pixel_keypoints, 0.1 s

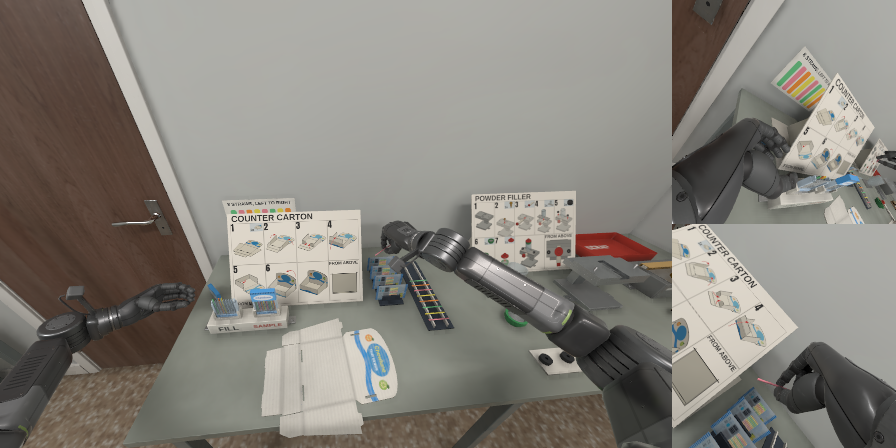R 150 70 672, -10 49 86, -43 -81 41, 0, tips 15 39 124, 17 53 126, 6 44 69, -10 41 61, -22 40 55. L -414 204 617, 98 10 19, 13 41 -90, 30, tips 15 -24 125, 21 -69 126, 4 -69 125, -12 -70 122, -27 -72 109. Base. Camera 1438, 0 -84 -54

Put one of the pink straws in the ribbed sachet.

R541511447533538466529529463t501505499i501495499m500500501r500500500l500500500 L300606500347617506353601494t500500500i500501500m500500500r500500500l500501500 B500500500
